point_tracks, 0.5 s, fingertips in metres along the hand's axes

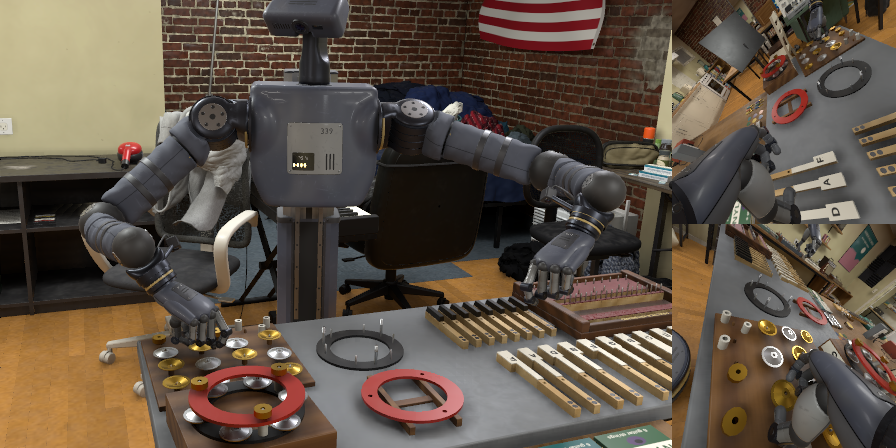R -245 228 1260, 4 95 30, 96 6 -29, 23, tips 16 21 106, 17 72 108, 6 45 66, -10 41 59, -21 40 53. L 369 140 1218, -3 96 27, 82 -13 56, 32, tips 16 -14 108, 16 -79 109, 6 -44 74, -10 -41 66, -21 -39 60. Base. Camera 584, 3 -96 -27
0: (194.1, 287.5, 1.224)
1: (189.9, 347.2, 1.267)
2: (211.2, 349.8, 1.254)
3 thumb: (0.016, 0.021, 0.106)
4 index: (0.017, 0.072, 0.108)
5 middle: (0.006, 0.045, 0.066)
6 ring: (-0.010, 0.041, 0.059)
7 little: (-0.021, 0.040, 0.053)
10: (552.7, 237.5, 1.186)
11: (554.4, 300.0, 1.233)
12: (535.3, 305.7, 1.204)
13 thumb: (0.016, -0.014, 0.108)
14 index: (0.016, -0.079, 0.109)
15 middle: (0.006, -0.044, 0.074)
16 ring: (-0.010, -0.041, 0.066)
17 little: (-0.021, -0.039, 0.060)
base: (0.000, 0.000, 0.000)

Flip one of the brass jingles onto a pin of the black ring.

0: (194.2, 288.7, 1.225)
1: (190.6, 348.4, 1.267)
2: (210.6, 350.8, 1.255)
3 thumb: (0.017, 0.022, 0.106)
4 index: (0.017, 0.071, 0.108)
7 little: (-0.021, 0.041, 0.053)
10: (552.7, 237.5, 1.186)
11: (554.4, 300.0, 1.233)
12: (535.2, 305.7, 1.204)
13 thumb: (0.015, -0.014, 0.108)
14 index: (0.015, -0.079, 0.108)
15 middle: (0.006, -0.044, 0.075)
16 ring: (-0.010, -0.041, 0.067)
